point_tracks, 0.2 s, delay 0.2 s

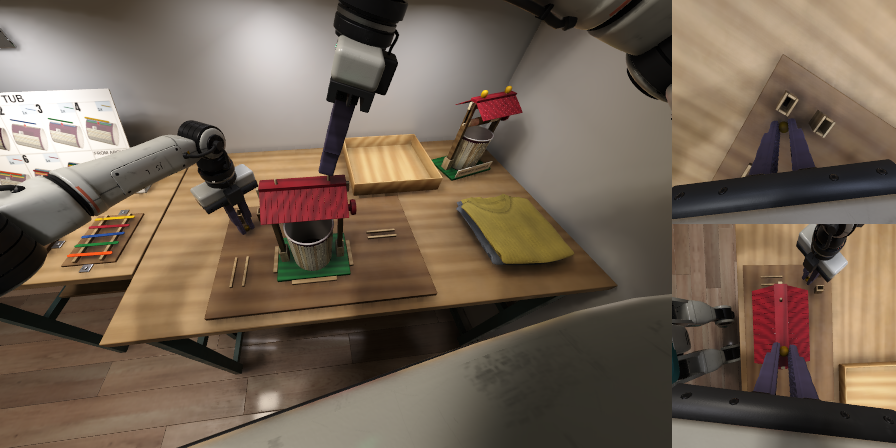R -12 -100 364, -24 61 76, 7 -77 64, 15. L -251 8 620, 0 64 77, 69 -56 46, 15. Base. Head -16 50. Camera 510, 0 -64 -77
0: (349.1, 81.8, 0.273)
1: (326.6, 168.2, 0.353)
2: (328.5, 155.6, 0.375)
10: (228.4, 193.7, 0.528)
11: (249.9, 222.2, 0.628)
12: (238.8, 229.4, 0.612)
base: (0.000, 0.000, 0.000)
head: (-0.281, 0.879)

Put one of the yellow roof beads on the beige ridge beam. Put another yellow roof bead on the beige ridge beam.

0: (348.6, 87.4, 0.278)
1: (326.9, 168.7, 0.363)
2: (328.0, 161.4, 0.375)
10: (228.3, 193.8, 0.528)
11: (247.5, 223.7, 0.625)
12: (241.2, 227.8, 0.616)
head: (-0.278, 0.878)
